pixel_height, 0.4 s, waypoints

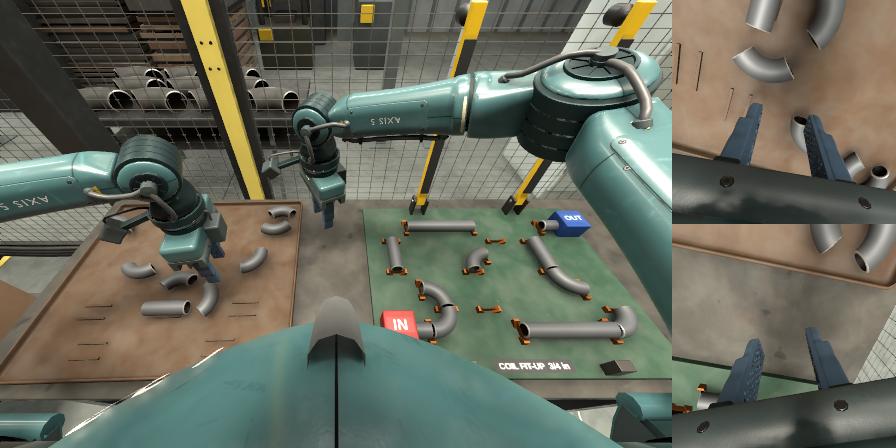R -28 390 365, 0 100 -1, -43 1 90, 41. L -218 389 242, 0 100 -1, -16 0 99, 41. Base. Head 0 49. Camera 471, 0 75 66, 100 0 0

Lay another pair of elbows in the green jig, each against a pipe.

R270212071502531500500 L164263072500472500500 B500500500
